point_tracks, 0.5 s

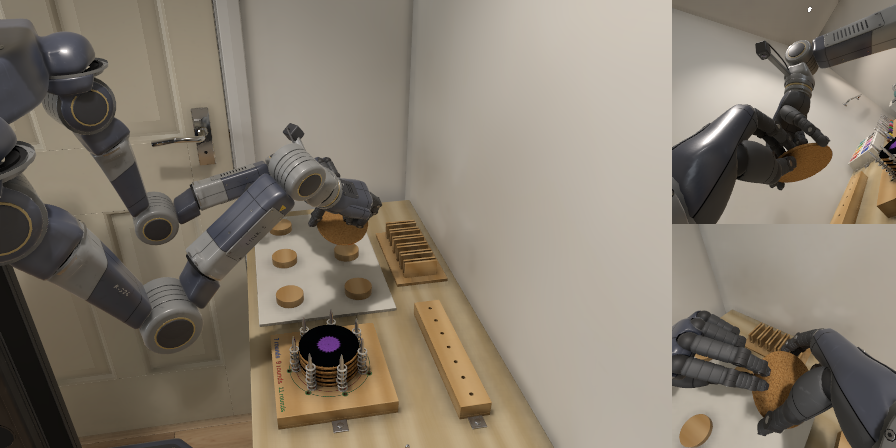R 9 -17 1056, -16 48 86, 93 -21 29, 93, tips 15 -8 124, 24 98 125, 6 102 126, -9 40 62, -21 39 57. L -13 -38 1070, 56 70 -44, -4 56 83, 1, tips 16 -39 125, 24 -55 125, 7 -54 126, -10 -43 56, -22 -42 51. Base. Camera 704, -3 -86 -50
0: (351.7, 180.1, 0.952)
1: (311.9, 220.5, 1.039)
2: (367.1, 208.3, 1.072)
3: (0.015, -0.008, 0.124)
4: (0.024, 0.098, 0.125)
5: (0.006, 0.102, 0.126)
6: (-0.009, 0.040, 0.062)
7: (-0.021, 0.039, 0.057)
10: (295.3, 162.6, 1.124)
11: (327.8, 206.3, 1.079)
12: (328.2, 200.0, 1.062)
13: (0.016, -0.039, 0.125)
14: (0.024, -0.055, 0.125)
15: (0.007, -0.054, 0.126)
16: (-0.010, -0.043, 0.056)
17: (-0.022, -0.042, 0.051)
base: (0.000, 0.000, 0.000)

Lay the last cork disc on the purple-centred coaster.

0: (351.8, 180.1, 0.952)
1: (315.7, 219.7, 1.041)
2: (363.7, 209.1, 1.070)
3: (0.015, 0.001, 0.127)
4: (0.024, 0.093, 0.126)
5: (0.006, 0.099, 0.126)
6: (-0.010, 0.041, 0.060)
7: (-0.021, 0.040, 0.054)
10: (294.8, 162.4, 1.124)
11: (327.3, 206.8, 1.082)
12: (327.7, 198.8, 1.060)
13: (0.015, -0.036, 0.125)
14: (0.024, -0.058, 0.125)
15: (0.007, -0.057, 0.126)
